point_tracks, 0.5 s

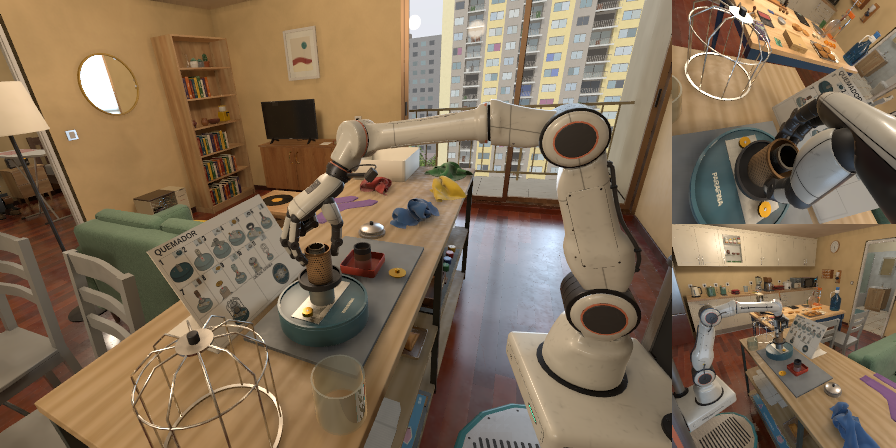R -47 72 834, 10 91 41, -95 20 -22, 59, tips 21 24 177, 34 104 178, 9 104 178, -14 61 79, -31 59 72. Camera 1426, -8 -91 -40
0: (310.1, 207.2, 0.784)
1: (331.3, 248.3, 0.843)
2: (300.7, 255.4, 0.825)
3: (0.021, 0.024, 0.177)
4: (0.034, 0.104, 0.178)
5: (0.009, 0.104, 0.178)
6: (-0.014, 0.061, 0.079)
7: (-0.031, 0.059, 0.072)

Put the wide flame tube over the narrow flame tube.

0: (309.3, 201.4, 0.778)
1: (333.5, 242.7, 0.838)
2: (297.1, 251.0, 0.817)
3: (0.021, 0.019, 0.177)
4: (0.034, 0.113, 0.178)
5: (0.009, 0.112, 0.178)
6: (-0.014, 0.059, 0.084)
7: (-0.031, 0.057, 0.076)
